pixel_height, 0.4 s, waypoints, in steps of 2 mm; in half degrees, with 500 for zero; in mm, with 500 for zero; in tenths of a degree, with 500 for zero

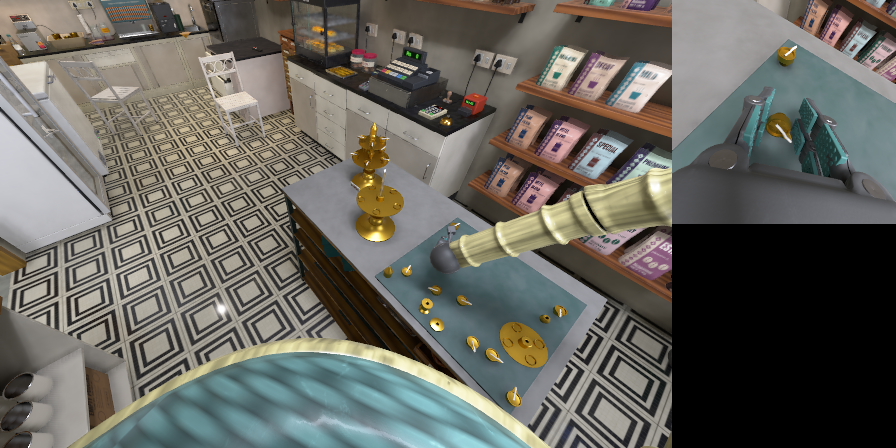R 413 736 556, 44 62 65, 83 0 -56, 35. Base. Camera 1642, 0 74 67, 100 0 0

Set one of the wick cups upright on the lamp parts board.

R448246453512511490491 B500500500
